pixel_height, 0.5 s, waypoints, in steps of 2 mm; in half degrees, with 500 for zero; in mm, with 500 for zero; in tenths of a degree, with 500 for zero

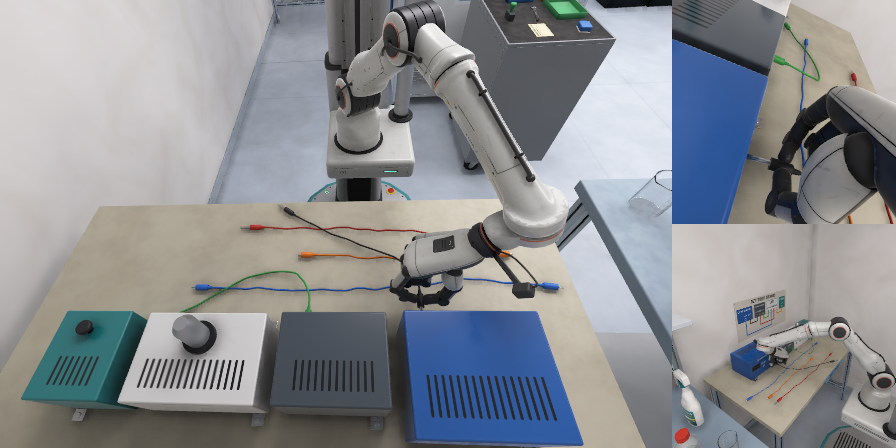R 139 669 269, -7 98 -19, -98 -3 22, 0, tips 26 51 154, 29 80 156, 9 64 89, -15 61 79, -31 59 72. Base. Camera 1564, -5 81 58, 100 6 0

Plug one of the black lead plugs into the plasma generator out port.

R418304448500498499500t504518491i501484491m500500500r500501500l501500500
